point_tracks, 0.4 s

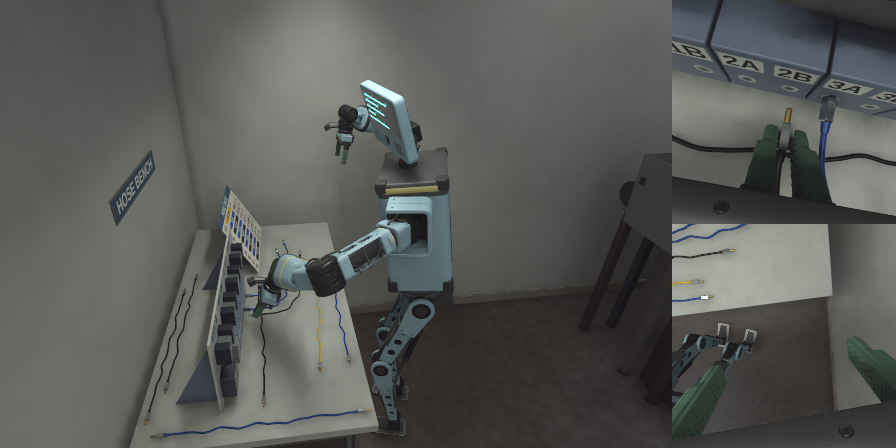R 22 -317 1919, -16 88 45, -24 -48 85, 110. L -293 327 1490, -50 80 34, -14 -47 87, 14. Base. Camera 1085, 1 -87 -49
0: (343.8, 131.7, 1.865)
1: (343.1, 161.1, 1.864)
2: (336.3, 152.0, 1.974)
10: (270.1, 287.6, 1.448)
11: (255.8, 308.7, 1.504)
12: (255.6, 314.7, 1.475)
base: (0.000, 0.000, 0.000)

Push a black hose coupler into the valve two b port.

10: (269.5, 288.1, 1.449)
11: (255.2, 310.2, 1.499)
12: (255.1, 313.8, 1.482)
